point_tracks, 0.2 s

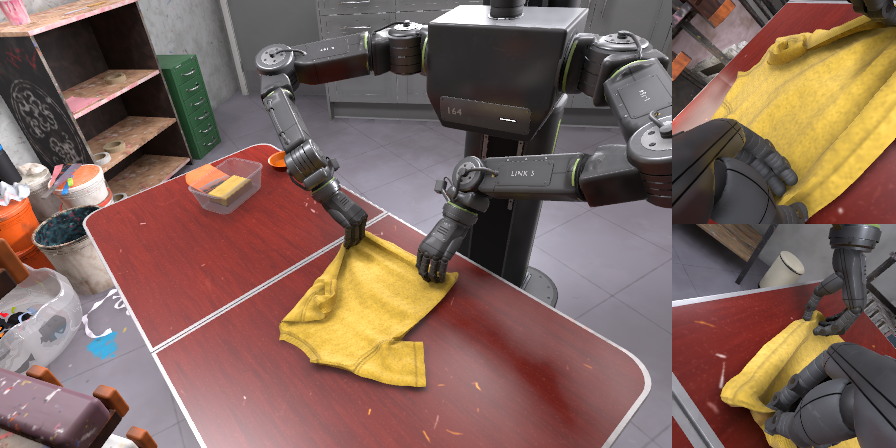R 42 31 939, 10 79 61, 81 29 -52, 0, tips 13 36 105, 19 43 106, 3 40 106, -10 38 102, -24 40 91. L 192 93 850, 9 80 60, 78 -43 45, 15, tips 13 -26 104, 18 -53 105, 4 -53 105, -10 -49 102, -23 -51 92. Base. Camera 619, -10 -79 -60
0: (349.6, 191.8, 0.866)
1: (350.3, 235.9, 0.944)
2: (357.9, 238.7, 0.934)
3: (0.013, 0.036, 0.105)
4: (0.019, 0.043, 0.106)
5: (0.003, 0.040, 0.106)
6: (-0.010, 0.038, 0.102)
7: (-0.024, 0.040, 0.091)
10: (434.1, 221.9, 0.778)
11: (437.2, 265.7, 0.857)
12: (425.5, 274.1, 0.842)
13: (0.013, -0.026, 0.104)
14: (0.018, -0.053, 0.105)
15: (0.004, -0.053, 0.105)
16: (-0.010, -0.049, 0.102)
17: (-0.023, -0.051, 0.092)
base: (0.000, 0.000, 0.000)

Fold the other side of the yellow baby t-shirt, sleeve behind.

0: (353.5, 190.5, 0.857)
1: (352.0, 234.4, 0.937)
2: (359.7, 237.5, 0.927)
3: (0.019, 0.073, 0.079)
4: (0.014, 0.019, 0.092)
5: (0.005, 0.027, 0.099)
7: (-0.023, 0.040, 0.091)
10: (434.2, 222.3, 0.778)
11: (437.4, 265.9, 0.858)
12: (425.4, 274.5, 0.842)
13: (0.013, -0.025, 0.104)
14: (0.018, -0.054, 0.105)
15: (0.004, -0.054, 0.105)
